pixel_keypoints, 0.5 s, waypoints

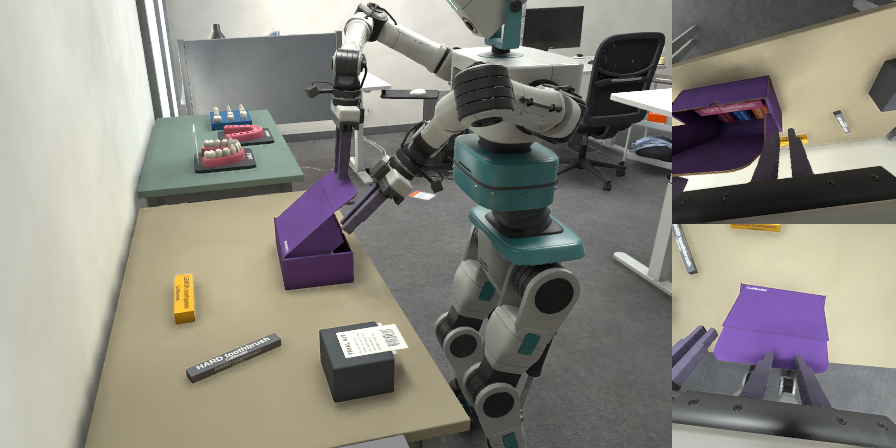R 13 -131 1389, -6 92 39, -17 -39 90, 40. L 27 1 1252, -66 69 29, 11 47 -88, 16. Base. Camera 1482, -3 -91 -41

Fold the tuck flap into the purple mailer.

R520383523519458523514446522 L524446476483505487492481512 B500500500
